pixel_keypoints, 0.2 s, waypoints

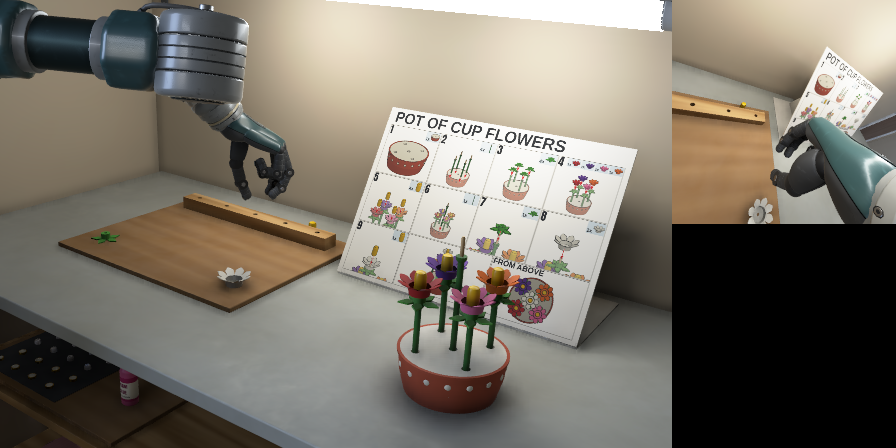R -125 -55 1299, -2 93 36, 92 -12 37, 26, tips 16 27 125, 24 67 126, 6 68 125, -10 40 66, -21 40 60. Base. Camera 543, 3 -94 -34

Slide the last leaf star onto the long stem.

R396343525384450523411446523t500500500m500500500r500500500l499500500 B500500500
